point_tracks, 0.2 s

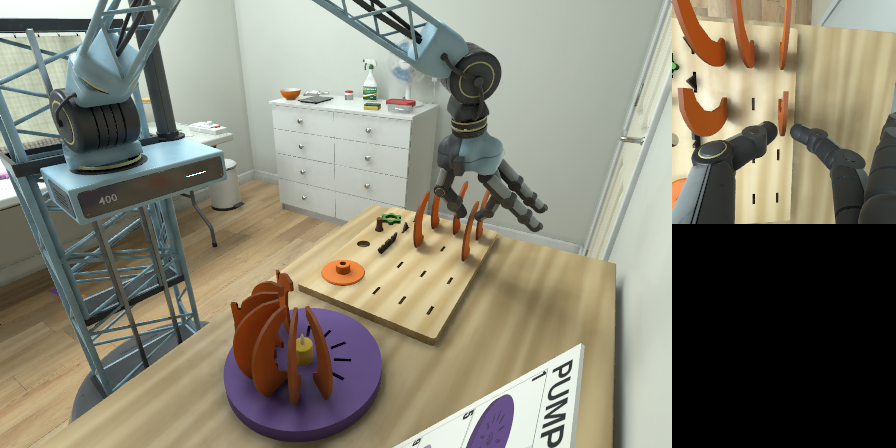R 275 -28 782, 22 79 58, 82 18 -55, 15, tips 0 -20 176, 30 122 159, 0 18 178, -30 125 157. Camera 475, -1 -89 -46
0: (468.6, 157.5, 0.713)
1: (461.0, 208.1, 0.792)
2: (478.3, 210.8, 0.773)
3: (0.000, -0.020, 0.176)
4: (0.030, 0.122, 0.159)
5: (0.000, 0.018, 0.178)
6: (-0.030, 0.125, 0.157)

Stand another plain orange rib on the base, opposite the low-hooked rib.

0: (466.8, 165.4, 0.720)
1: (459.5, 214.8, 0.799)
2: (476.9, 217.6, 0.779)
3: (0.000, -0.021, 0.176)
4: (0.030, 0.126, 0.155)
6: (-0.030, 0.124, 0.157)
